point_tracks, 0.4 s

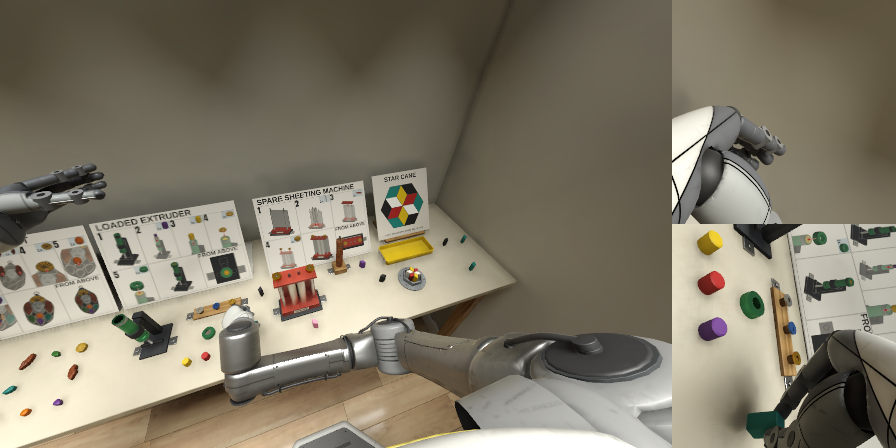R -250 299 675, 23 37 90, -87 -33 36, 0, tips 17 39 134, 18 64 135, 7 48 75, -11 44 66. L -438 -76 400, 72 -46 52, 69 39 -61, 104, tips 9 10 133, 25 -112 135, 7 -113 135, -11 -113 131. Base. Camera 729, 0 -74 -67
0: (225.4, 323.6, 0.567)
1: (254.5, 323.9, 0.672)
2: (249.5, 320.7, 0.679)
3: (0.017, 0.039, 0.134)
4: (0.018, 0.064, 0.135)
5: (0.007, 0.048, 0.075)
6: (-0.011, 0.044, 0.066)
10: (-13.0, 208.9, 0.338)
11: (90.3, 190.9, 0.362)
12: (89.2, 171.7, 0.438)
13: (0.009, 0.010, 0.133)
14: (0.025, -0.112, 0.135)
15: (0.007, -0.113, 0.135)
16: (-0.011, -0.113, 0.131)
base: (0.000, 0.000, 0.000)

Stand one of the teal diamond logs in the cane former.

0: (237.8, 325.7, 0.518)
1: (268.1, 326.6, 0.621)
2: (263.1, 322.6, 0.629)
3: (0.017, 0.049, 0.131)
4: (0.019, 0.053, 0.132)
5: (0.007, 0.048, 0.071)
6: (-0.011, 0.045, 0.061)
10: (-13.2, 208.9, 0.338)
11: (90.2, 191.0, 0.362)
12: (89.0, 171.7, 0.438)
